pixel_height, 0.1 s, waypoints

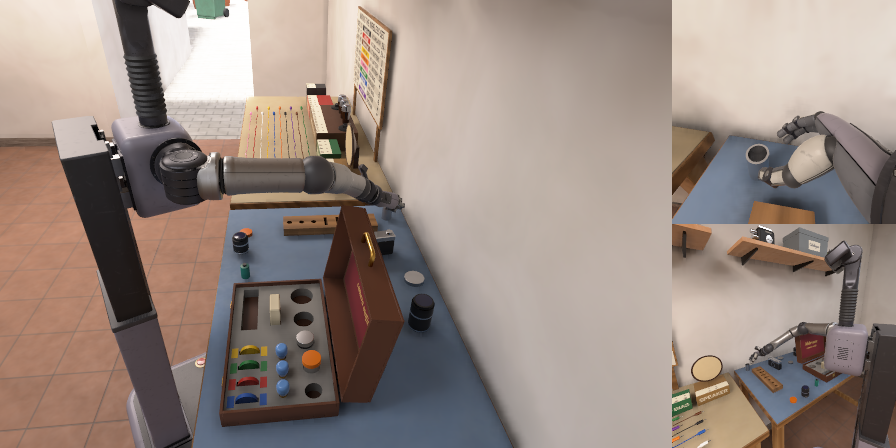R 206 728 1217, 9 74 66, 99 1 -14, 47, tips 13 10 105, 20 69 106, 5 69 105, -8 34 55. Base. Camera 803, 2 56 83, 100 -4 0

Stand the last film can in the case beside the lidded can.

R387206054499500500495t500505499i500498500m500498500r500500500 B501500500
